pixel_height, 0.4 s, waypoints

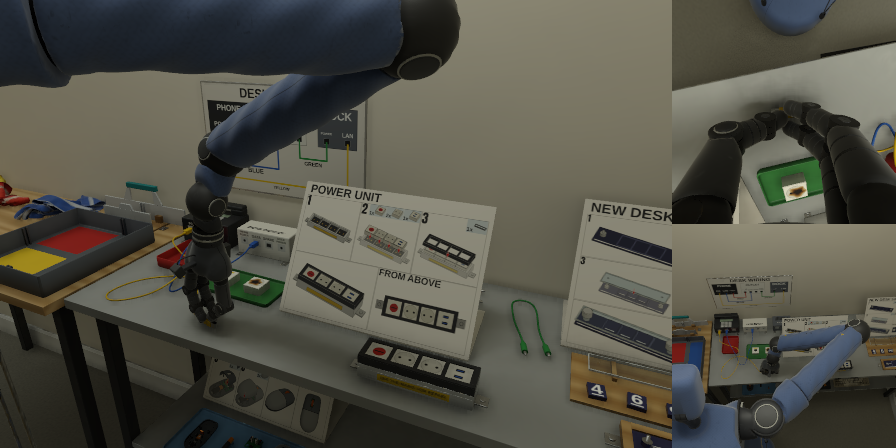R -269 561 871, -10 99 9, -76 -14 64, 0, tips 0 -6 173, 15 8 176, -15 9 176. Base. Camera 593, 0 38 92, 100 0 0

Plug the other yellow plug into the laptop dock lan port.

R208309040499500499500t500500501i500499499m500499500 B500500500
